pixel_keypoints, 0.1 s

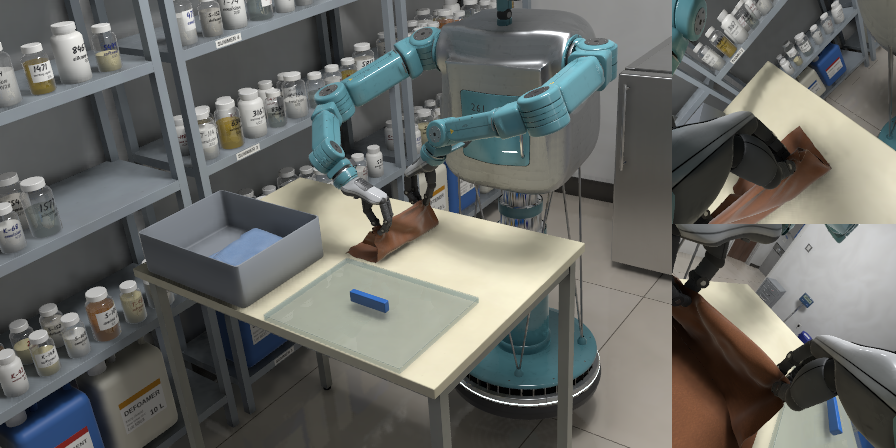R 109 12 1929, 22 92 32, 76 5 -65, 0, tips 18 45 121, 26 56 125, 5 52 123. L 229 -59 2043, 17 92 35, 74 11 -66, 0, tips 15 -42 122, 16 -57 125, 4 -55 124. Base. Camera 953, -12 -89 -44

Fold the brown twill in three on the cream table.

R530435502539503500545504500t501519491i494483492m500495498 L578399501588464500582463500t503479490i503518492m501507496 B500500500
